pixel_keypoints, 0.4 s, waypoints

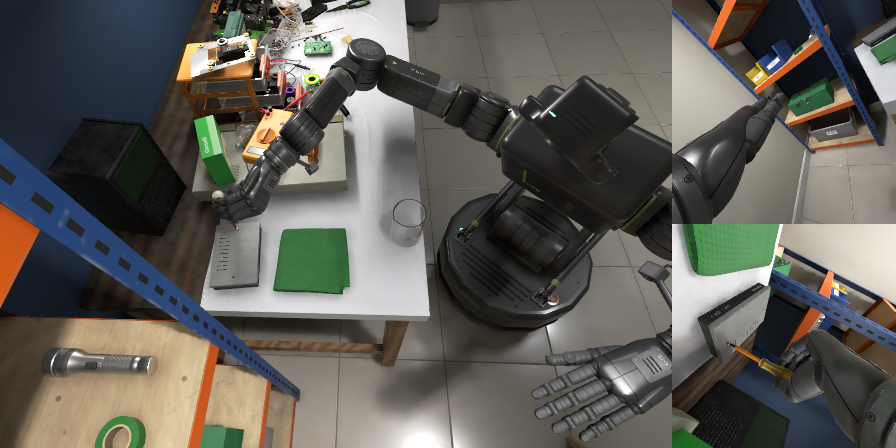R -234 -40 792, -92 23 30, 9 91 -41, 14, tips 16 31 124, 20 59 125, 4 60 124, -12 59 121, -27 58 110. L 361 249 581, -32 61 72, 87 -11 48, 30, tips 56 -104 75, 27 -144 97, 5 -154 101, -18 -145 98, -39 -121 88. Camera 1530, -7 -51 -86

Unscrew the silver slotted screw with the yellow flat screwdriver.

R432478469390466495387478503t506542477i499472486m501490496r500495498l500500500 L801698500740731500722746500t500500499i500500500m500499499r500500500l500498497
